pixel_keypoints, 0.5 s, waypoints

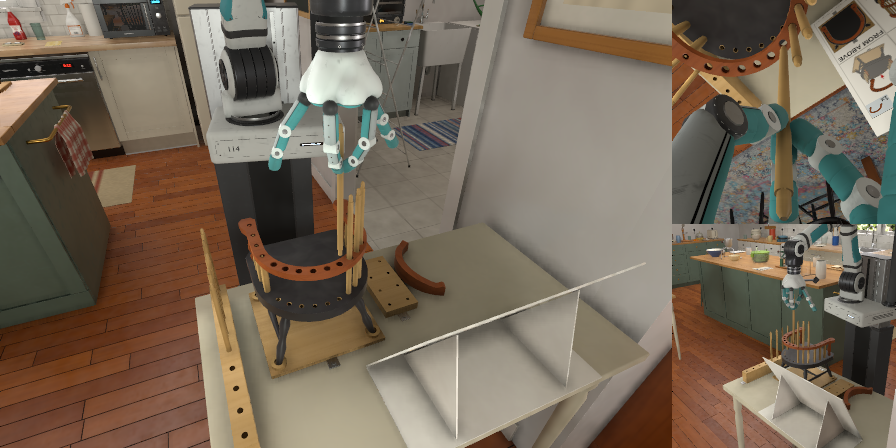R 6 -90 528, 0 83 56, 34 53 -78, 3, tips 0 -10 145, 100 -33 140, 6 7 146, -5 7 146, -89 -29 145. Base. Camera 662, 0 -82 -58

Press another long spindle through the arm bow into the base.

R505293513500413520508428502t500526479i500500500m486481483r514479482l500500500
